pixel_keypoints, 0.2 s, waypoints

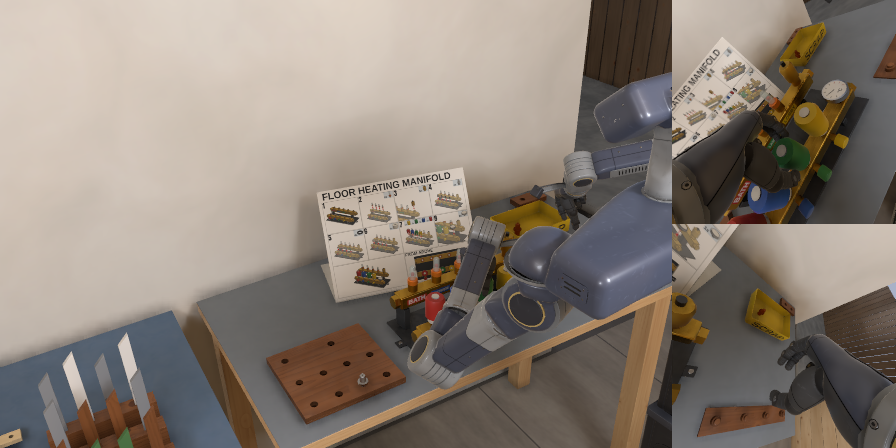R 607 -10 1811, 33 81 49, -7 -50 87, 40, tips 15 19 124, 24 74 125, 6 74 125, -10 40 66, -21 39 60. L 358 142 1706, 7 86 51, -6 51 -86, 52, tips 15 -13 124, 24 -81 125, 7 -80 126, -10 -40 66, -22 -39 60. Base. Camera 1129, -7 -86 -51

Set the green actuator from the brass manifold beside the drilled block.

R724435500736501500728484500t500500500i501501500m499500500r500500500l500500500 L647523500647597502643574498t500496500i500505500m500505500r500500500l500500500 B500500500
